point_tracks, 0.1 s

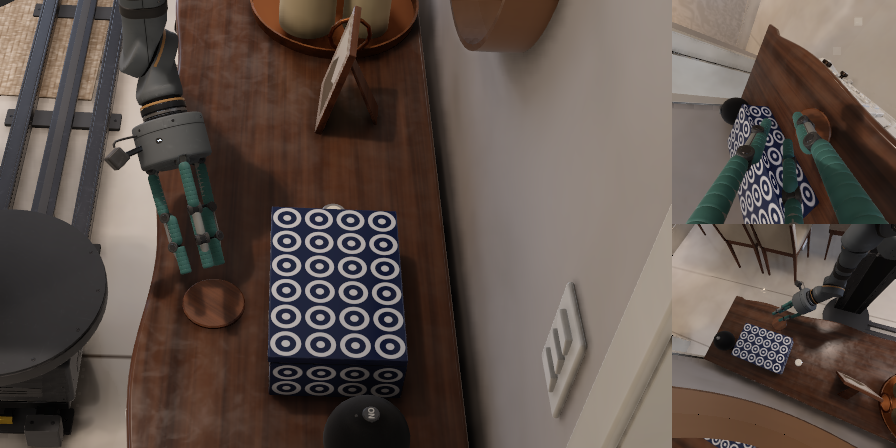R -185 48 1551, 25 97 -1, -95 25 21, 40. Camera 2050, 8 -68 -73
0: (179.7, 174.2, 1.553)
1: (221.6, 252.6, 1.545)
2: (181.7, 263.2, 1.557)

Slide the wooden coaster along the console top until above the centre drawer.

0: (186.7, 193.6, 1.577)
1: (228.4, 270.3, 1.565)
2: (189.2, 281.4, 1.577)
